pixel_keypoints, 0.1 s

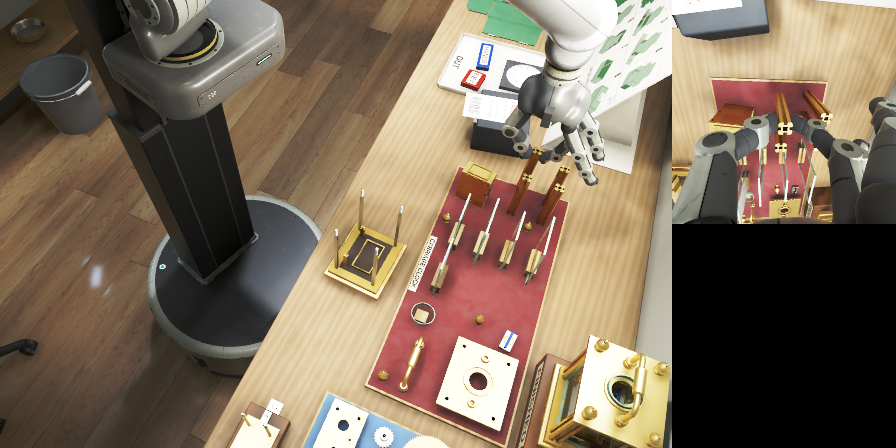R 376 -135 984, 9 58 81, 91 29 -31, 10, tips 0 -18 175, 30 105 171, 0 16 177, -30 103 173. Base. Camera 885, -1 -56 -83

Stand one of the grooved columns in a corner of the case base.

R716312492694384491705388494t500522490i500492504m500467482r500505497 B500500500
